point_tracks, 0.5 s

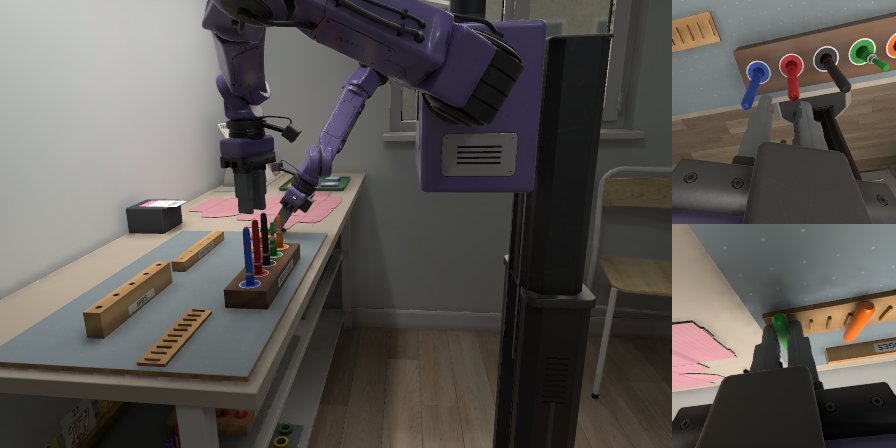R -158 5 1311, -55 78 30, -14 26 -95, 12. L -153 -35 894, 2 96 27, 50 -24 83, 24. Base. Camera 1183, -3 -96 -26
0: (299.6, 188.7, 1.275)
1: (277.6, 223.2, 1.326)
2: (274.5, 226.4, 1.296)
10: (246.4, 137.6, 0.862)
11: (258.9, 201.4, 0.913)
12: (243.1, 206.5, 0.876)
base: (0.000, 0.000, 0.000)

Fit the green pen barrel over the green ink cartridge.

0: (294.7, 171.3, 1.257)
1: (277.7, 209.4, 1.309)
2: (274.8, 211.2, 1.291)
10: (246.4, 137.6, 0.862)
11: (258.8, 201.4, 0.913)
12: (243.1, 206.5, 0.876)
